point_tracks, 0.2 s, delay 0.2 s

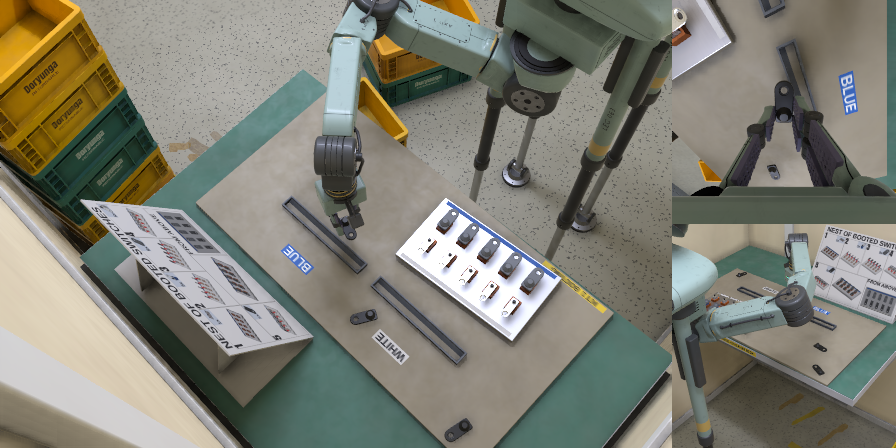R 19 -9 1436, 8 44 90, -92 37 -10, 22. Base. Camera 1376, -8 -43 -90
0: (340.0, 190.3, 1.328)
1: (353.8, 214.7, 1.438)
2: (334.6, 222.5, 1.434)
base: (0.000, 0.000, 0.000)

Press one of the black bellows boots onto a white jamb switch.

0: (375.7, 201.6, 1.311)
1: (385.5, 228.5, 1.418)
2: (369.5, 230.3, 1.420)
